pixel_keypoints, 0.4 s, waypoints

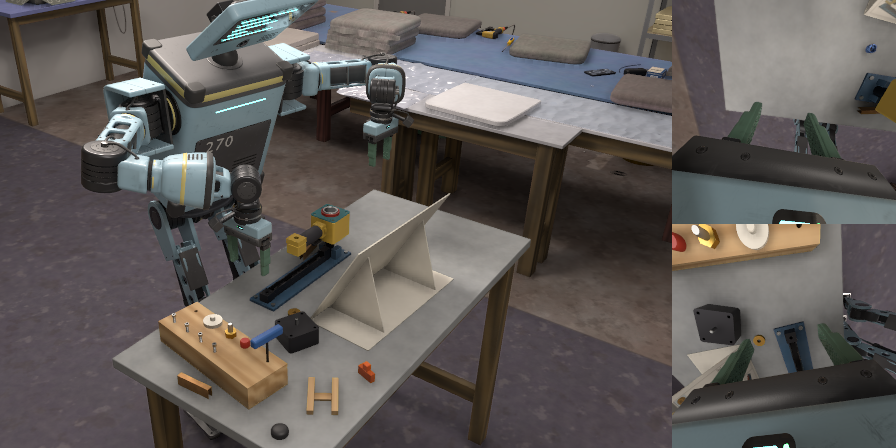R -207 93 1675, -2 88 48, -79 -31 52, 90. L 130 -195 2095, -2 88 48, -64 36 -68, 60. Base. Camera 1042, 2 -88 -48

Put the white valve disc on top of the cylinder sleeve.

R369546447390628447357601450 L544344500 B500500500
